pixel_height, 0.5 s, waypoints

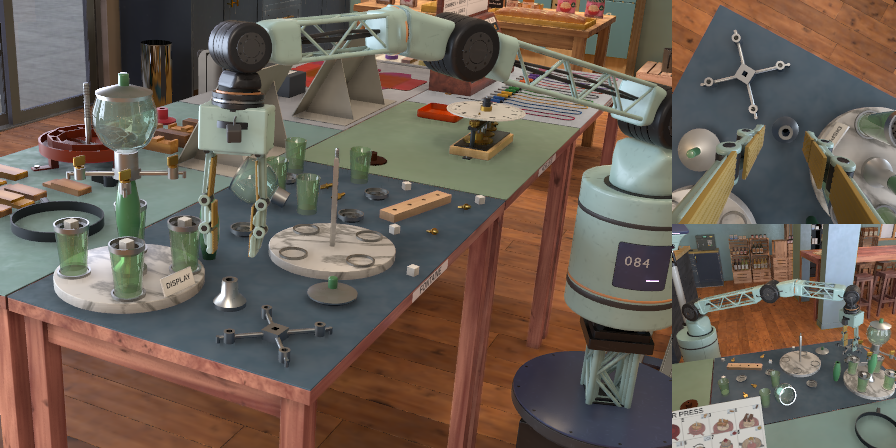R -152 613 1496, -1 99 -12, -99 0 11, 62. Camera 738, 2 36 93, 100 -5 0

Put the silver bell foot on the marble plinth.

R230242122499500500500
